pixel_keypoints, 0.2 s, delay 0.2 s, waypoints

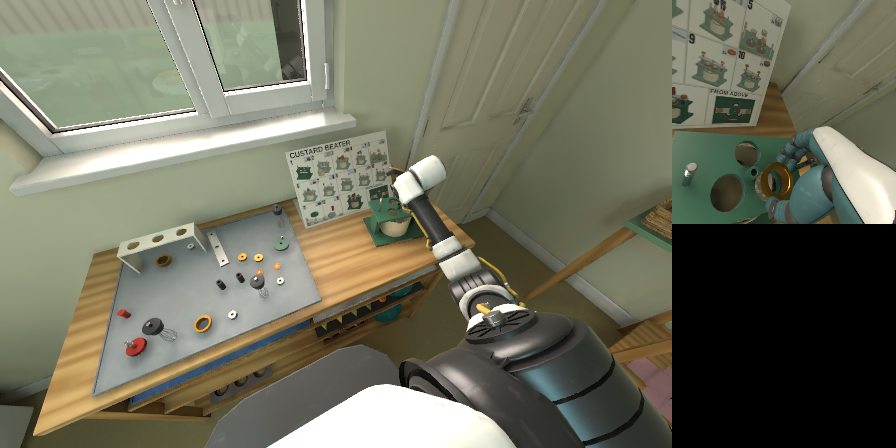R 262 -79 795, 0 67 74, 34 -70 63, 40, tips 15 18 124, 24 73 125, 7 73 125, -11 43 56, -22 42 51. Base. Head -25 48. Camera 1542, 0 -67 -74

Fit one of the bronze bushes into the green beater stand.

R580429512571476517572463506t502516497i498492499m500493498r500500500l501500501 B500500499
